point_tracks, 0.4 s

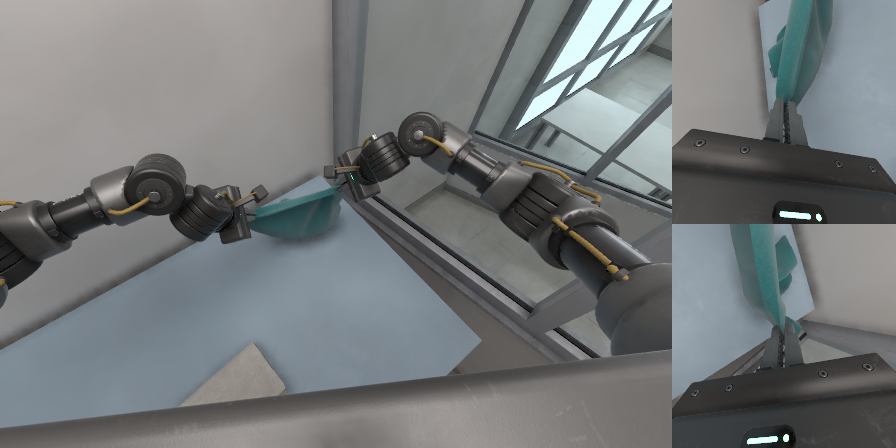R 15 -95 776, -37 15 92, -38 -93 0, 4. L -205 -19 725, 10 0 100, 26 97 -2, 4. Base. Head -6 56. Camera 1623, 0 -56 -83
0: (363.0, 170.5, 0.667)
1: (343.0, 189.5, 0.777)
2: (339.3, 180.6, 0.776)
10: (224.3, 213.6, 0.606)
11: (248.8, 219.9, 0.725)
12: (246.2, 210.0, 0.725)
base: (0.000, 0.000, 0.000)
head: (-0.104, 0.979)

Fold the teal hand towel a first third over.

0: (364.5, 164.3, 0.609)
1: (337.7, 173.5, 0.718)
2: (335.9, 165.0, 0.714)
10: (205.7, 199.7, 0.558)
11: (232.1, 198.1, 0.678)
12: (229.1, 187.8, 0.674)
